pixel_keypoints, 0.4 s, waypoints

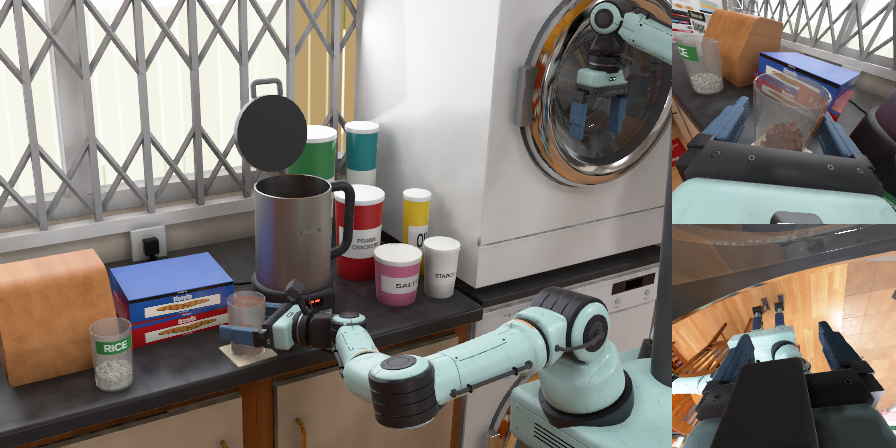R 526 -192 1692, -2 93 36, 87 -16 46, 94. L -181 183 1577, -92 -6 40, 39 -33 86, 94. Camera 813, 2 -93 -36

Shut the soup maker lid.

R765270500 L479559463435530468403566464
